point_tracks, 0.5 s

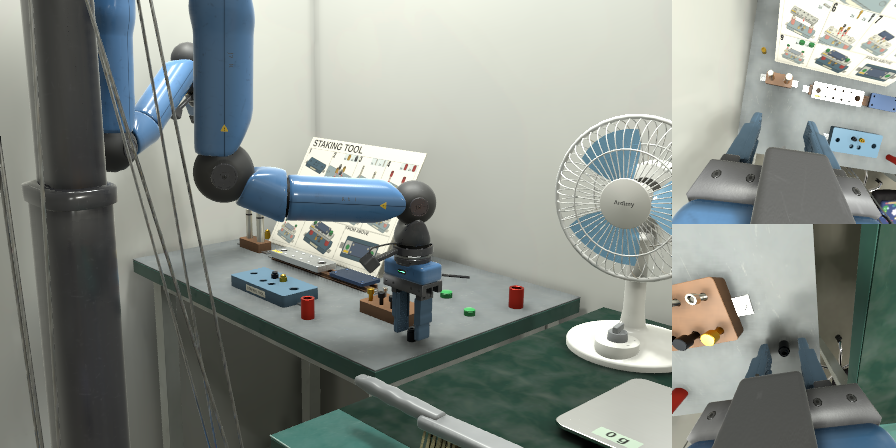R 132 182 1366, 0 97 23, 64 17 -75, 40. L -272 -176 1850, 27 86 43, 65 17 -74, 61. Base. Camera 511, 0 -97 -23
0: (411.7, 260.8, 1.339)
1: (398.5, 322.5, 1.389)
2: (422.9, 331.9, 1.344)
10: (202.5, 101.0, 1.799)
11: (229.2, 150.0, 1.820)
12: (210.8, 146.6, 1.880)
base: (0.000, 0.000, 0.000)

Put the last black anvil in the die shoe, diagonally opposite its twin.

0: (411.7, 261.0, 1.340)
1: (406.6, 325.7, 1.374)
2: (414.7, 328.8, 1.359)
10: (202.7, 100.9, 1.799)
11: (229.4, 149.8, 1.820)
12: (210.9, 146.5, 1.881)
